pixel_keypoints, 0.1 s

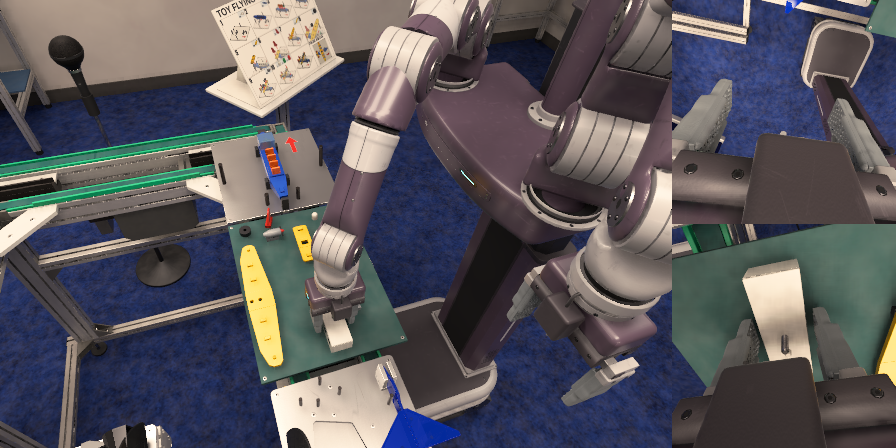R -5 179 808, -3 66 75, -95 21 -22, 54. L 241 143 486, -3 66 75, -32 -72 62, 94. Base. Camera 1685, 3 -66 -75

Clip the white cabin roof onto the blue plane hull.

R498589504515633503478649503 L761601500 B500500500
